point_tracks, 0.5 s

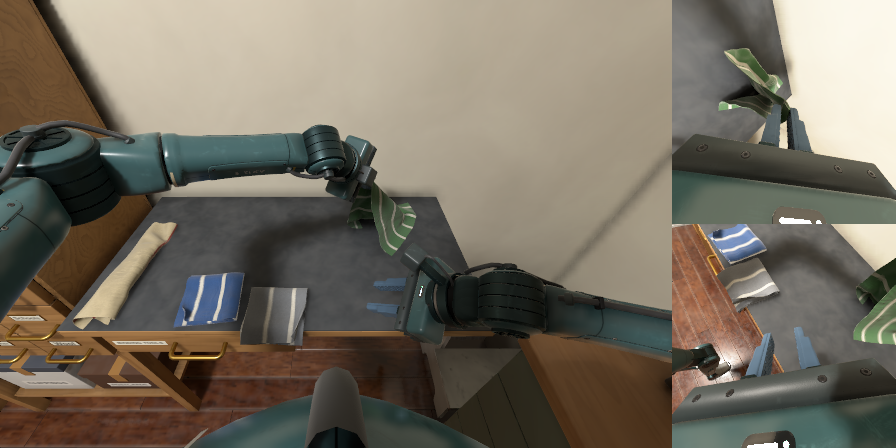R 74 125 470, -58 18 80, 36 -82 45, 30. L 70 -95 597, 43 7 90, 39 -91 -12, 11. Base. Head 0 42. Camera 1380, 0 -74 -67
0: (439.2, 298.3, 0.374)
1: (373.6, 309.6, 0.459)
2: (381.9, 282.6, 0.481)
10: (344.8, 165.6, 0.490)
11: (369.6, 173.0, 0.596)
12: (363.9, 186.1, 0.599)
base: (0.000, 0.000, 0.000)
head: (0.001, 0.735)

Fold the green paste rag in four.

0: (437.8, 281.1, 0.368)
1: (366.0, 292.7, 0.446)
2: (376.8, 267.5, 0.471)
10: (324.0, 125.3, 0.424)
11: (349.8, 151.0, 0.535)
12: (342.6, 161.9, 0.536)
